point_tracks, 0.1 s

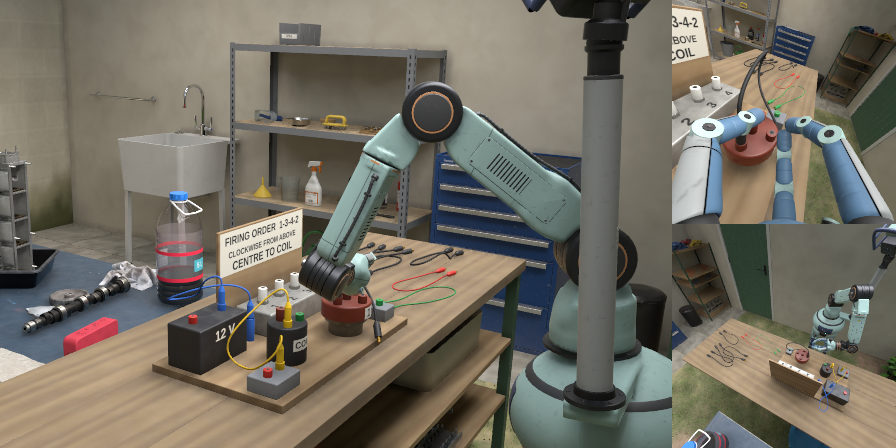R 53 97 1555, 29 2 96, 89 37 -28, 20, tips 0 -34 147, 9 5 147, -8 5 146. Base. Camera 1491, 3 -97 -24
0: (344.0, 271.0, 1.440)
1: (351.4, 264.9, 1.560)
2: (368.0, 272.0, 1.549)
3: (0.000, -0.034, 0.147)
4: (0.009, 0.005, 0.147)
5: (-0.008, 0.005, 0.146)
base: (0.000, 0.000, 0.000)

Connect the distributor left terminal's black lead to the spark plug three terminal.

0: (341.0, 262.0, 1.450)
1: (356.2, 261.4, 1.567)
2: (370.7, 270.8, 1.551)
4: (0.008, 0.005, 0.147)
